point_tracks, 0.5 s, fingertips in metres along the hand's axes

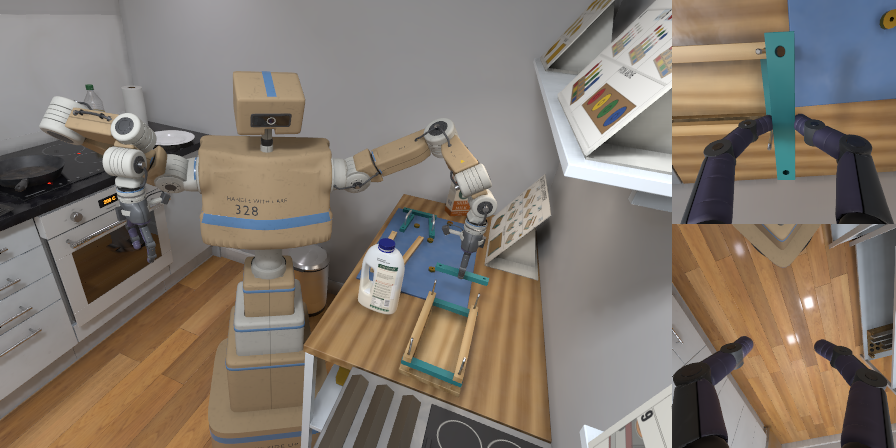R -487 67 977, -7 87 49, 72 39 -57, 62, tips 0 -40 146, 0 39 147. L 380 145 1162, -7 86 50, 43 -43 80, 15, tips 0 16 144, 0 -15 146. Base. Camera 837, 7 -86 -50
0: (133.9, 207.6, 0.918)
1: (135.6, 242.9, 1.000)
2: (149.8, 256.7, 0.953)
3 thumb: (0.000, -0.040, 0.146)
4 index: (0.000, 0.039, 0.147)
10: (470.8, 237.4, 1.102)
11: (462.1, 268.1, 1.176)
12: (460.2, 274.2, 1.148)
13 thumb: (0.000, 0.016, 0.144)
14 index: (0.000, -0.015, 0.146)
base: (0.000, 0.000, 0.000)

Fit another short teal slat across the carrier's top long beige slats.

0: (133.7, 207.8, 0.917)
1: (135.5, 243.1, 1.000)
2: (149.7, 256.9, 0.953)
10: (467.9, 247.4, 1.093)
11: (458.6, 279.1, 1.161)
12: (457.5, 282.8, 1.144)
13 thumb: (0.000, -0.015, 0.127)
14 index: (0.000, 0.028, 0.115)
